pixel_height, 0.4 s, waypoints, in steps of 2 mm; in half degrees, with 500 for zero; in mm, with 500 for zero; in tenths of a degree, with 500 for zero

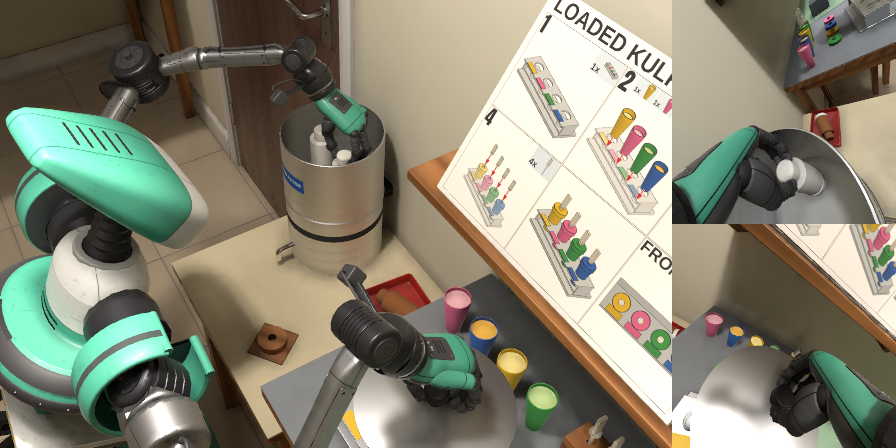R 114 863 518, 0 100 0, 95 -1 32, 25, tips 15 26 124, 21 66 125, 4 66 125, -12 61 122, -28 63 109. L -3 992 1125, -1 100 1, -86 -1 50, 23, tips 15 -28 124, 24 -66 125, 6 -66 125, -10 -42 56, -22 -41 51. Base. Camera 1887, -1 73 69, 100 2 0

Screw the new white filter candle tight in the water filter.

R435387513500500500485t501525492i499487496m500489495l500500500 L344154448498583500485t500476492i498512496m500511496r500499499l501501501 B500500500
